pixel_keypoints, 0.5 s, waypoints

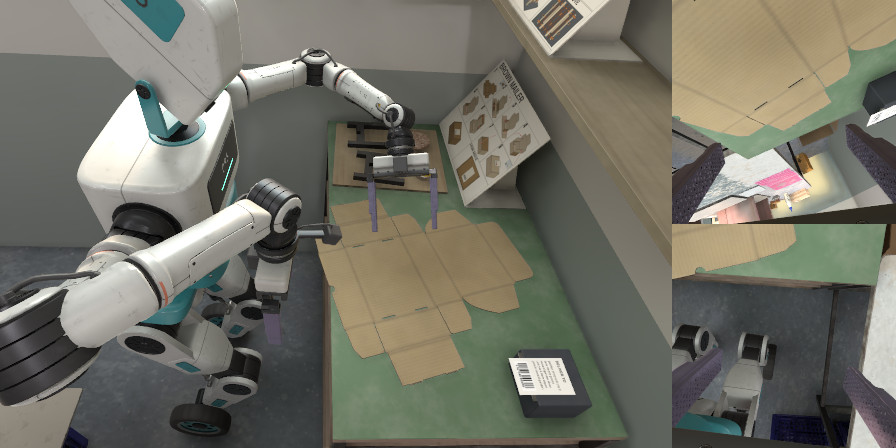R -101 145 769, -6 66 75, -6 75 -66, 128. L 162 4 993, 4 100 -3, 98 -5 -21, 128. Base. Camera 897, 6 -66 -75

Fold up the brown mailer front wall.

R442559500450567500438672500 L567428606601487637549502583 B500500500
